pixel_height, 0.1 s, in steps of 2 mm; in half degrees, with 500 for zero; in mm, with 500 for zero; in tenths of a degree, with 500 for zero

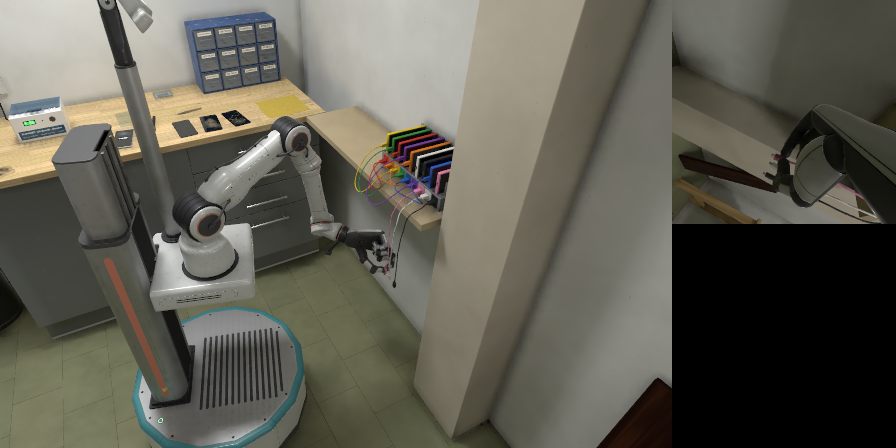R 172 1109 1149, 46 27 -84, 87 4 49, 0, tips 24 53 154, 26 77 156, 9 62 93, -14 58 83, -30 58 75. Base. Camera 1728, -1 61 79, 100 1 0

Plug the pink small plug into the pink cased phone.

R383269313503503499501t502513494i502489494m500501497r499501497l500501498
